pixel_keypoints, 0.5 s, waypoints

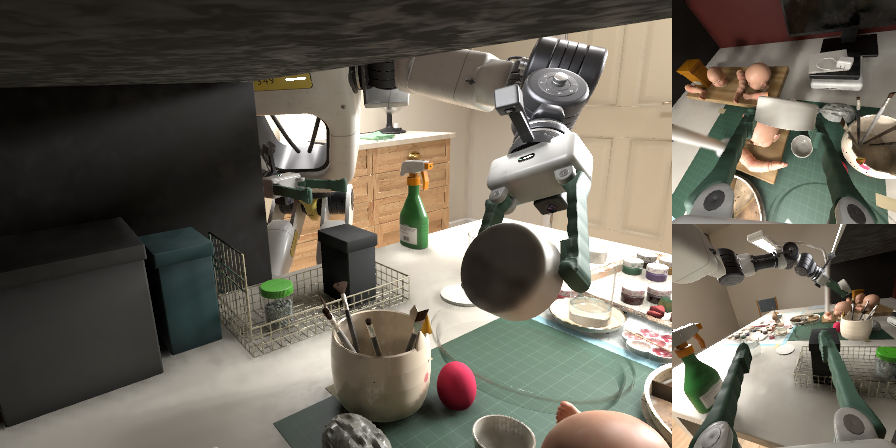R -24 -75 990, 77 13 -62, -63 24 -74, 106. L 175 50 421, -35 77 -53, -63 22 75, 82. Camera 377, -5 -96 -27

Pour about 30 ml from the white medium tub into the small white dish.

R450442501505441501468456501 L695443504640590498727573521
